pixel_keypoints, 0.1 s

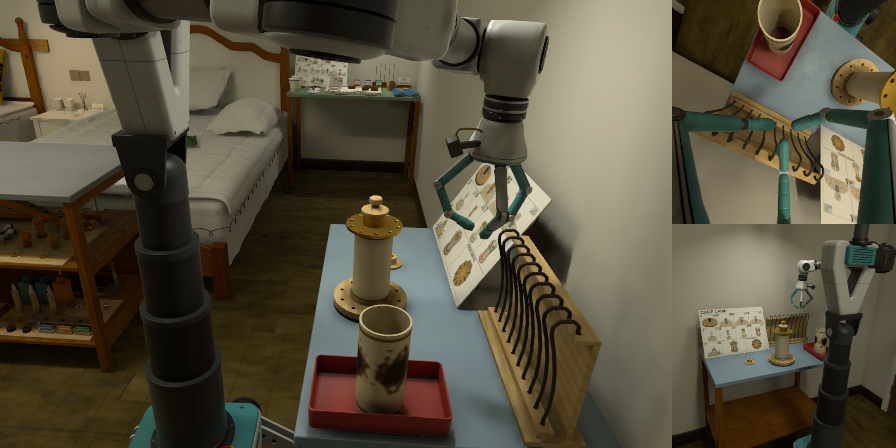R 226 33 764, -4 90 43, 6 -43 90, 24, tips 0 -19 166, 15 9 166, -16 9 166. Base. Camera 601, 2 -91 -42

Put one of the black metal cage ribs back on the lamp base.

R707463406694587410685566410t500500502i500500502m500500502
